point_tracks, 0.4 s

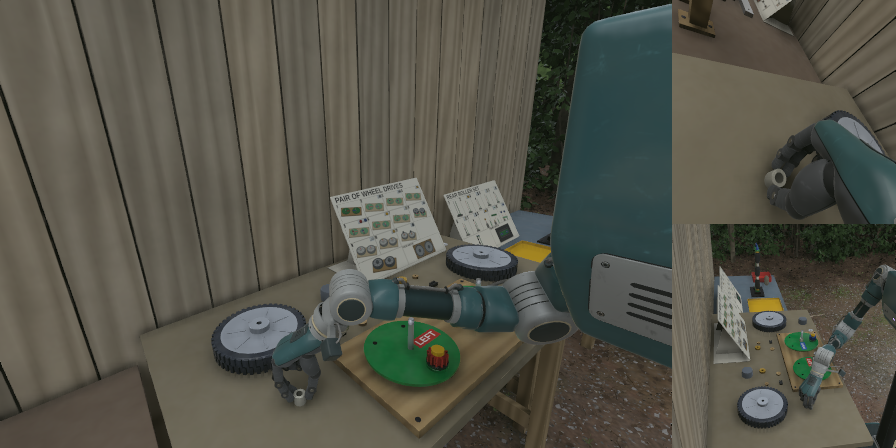R -72 312 606, 5 95 31, -99 1 14, 17, tips 15 27 125, 24 58 126, 6 58 126, -10 40 66, -21 39 59. Base. Camera 501, -5 -95 -31
0: (290.3, 336.3, 0.569)
1: (306.1, 391.2, 0.604)
2: (287.0, 390.0, 0.609)
3: (0.015, 0.027, 0.125)
4: (0.024, 0.058, 0.126)
5: (0.006, 0.058, 0.126)
6: (-0.010, 0.040, 0.066)
7: (-0.021, 0.039, 0.059)
base: (0.000, 0.000, 0.000)

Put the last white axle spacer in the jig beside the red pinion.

0: (291.1, 326.4, 0.563)
1: (302.7, 382.2, 0.599)
2: (291.9, 381.5, 0.602)
3: (0.016, 0.041, 0.121)
4: (0.023, 0.051, 0.124)
5: (0.006, 0.054, 0.123)
6: (-0.010, 0.040, 0.061)
7: (-0.020, 0.040, 0.055)
